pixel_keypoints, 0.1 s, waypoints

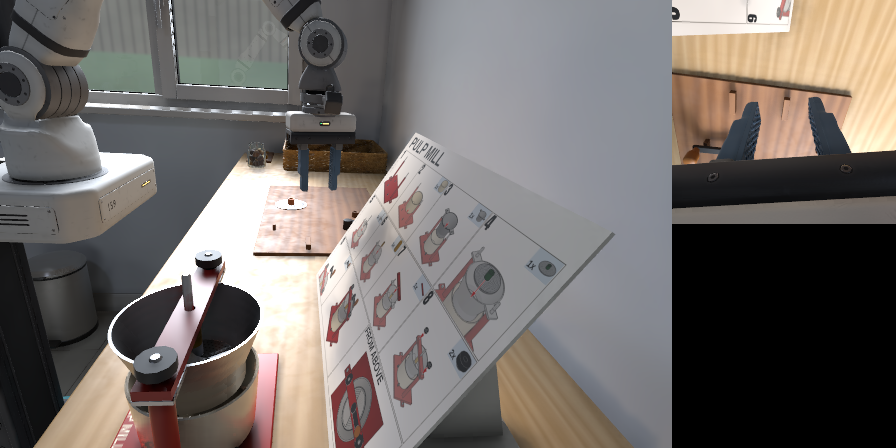R -31 -72 685, -5 93 36, -95 6 -31, 42. Base. Camera 1202, 6 -93 -36

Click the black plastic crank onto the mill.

R496341561506435568479441549 B500500500
